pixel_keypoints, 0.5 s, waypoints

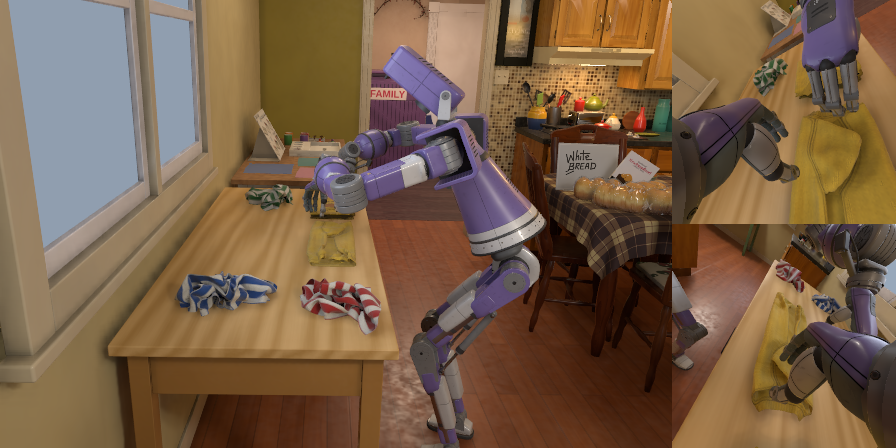R 37 -61 2090, -4 97 25, -20 24 -95, 46, tips 15 18 124, 21 77 125, 4 81 125, -12 78 122. L -66 -47 1993, -4 94 35, 46 33 -83, 49, tips 15 -13 124, 21 -77 125, 4 -77 125, -12 -79 122. Base. Camera 1450, 2 -95 -30

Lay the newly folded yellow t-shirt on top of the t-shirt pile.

R512430505511474502510478508t500505499i500495500m500493500r500496500 L481429532481480533478473530t500493500i500506499m500504499r500505500
